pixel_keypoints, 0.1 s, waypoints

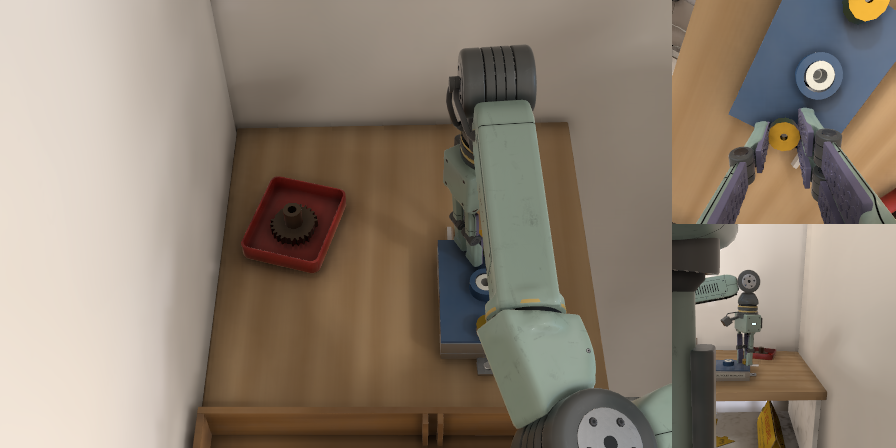R 170 15 1171, 6 62 78, -89 39 -24, 25. Camera 992, -6 -62 -78

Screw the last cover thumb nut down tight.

R651414499652512496637521502
